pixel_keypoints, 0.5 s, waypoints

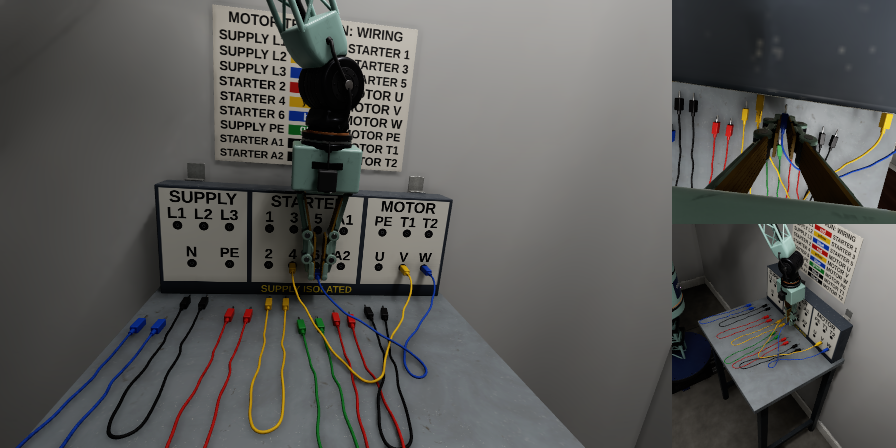R -37 86 672, -8 94 33, 99 4 14, 12. Base. Camera 337, 7 -97 -24

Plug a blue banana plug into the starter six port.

R485476508476558517486558514 B500500501
